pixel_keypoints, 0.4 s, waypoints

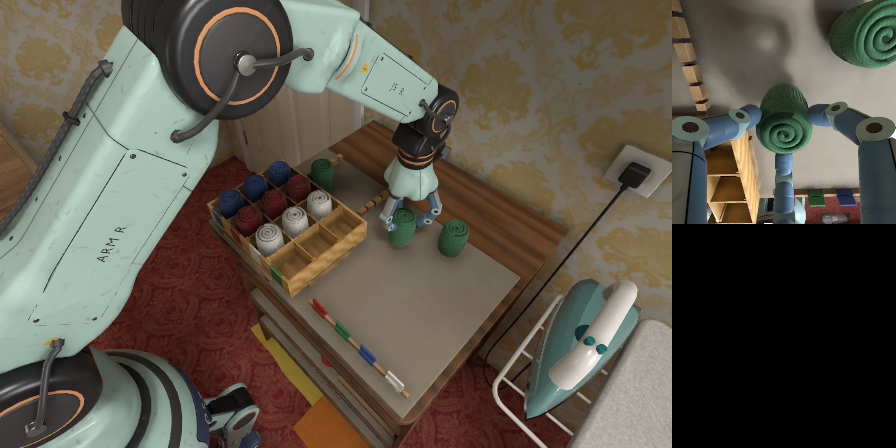R 136 -15 744, 2 64 77, 21 75 -63, 47, tips 0 -31 146, 27 16 146, -27 16 146. Base. Camera 684, -1 -64 -77

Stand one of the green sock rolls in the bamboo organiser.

R556371426545434431554462440t500510497i487491495m512493496 B500500500
